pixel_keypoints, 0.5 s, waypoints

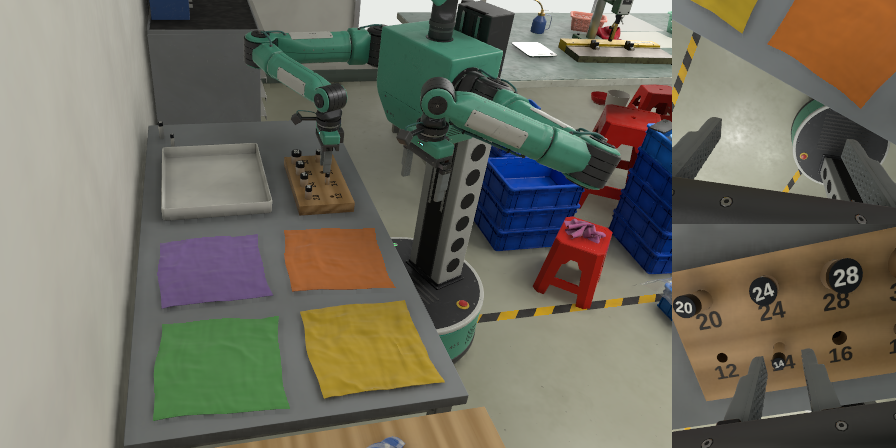R -31 -173 1728, -8 82 57, -22 -57 79, 32. L 197 -94 1354, -7 82 57, -53 -52 67, 110. Base. Camera 938, 6 -82 -57

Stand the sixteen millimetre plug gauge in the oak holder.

R436323532436384531436372530 L593366500567418500602457500 B500500500
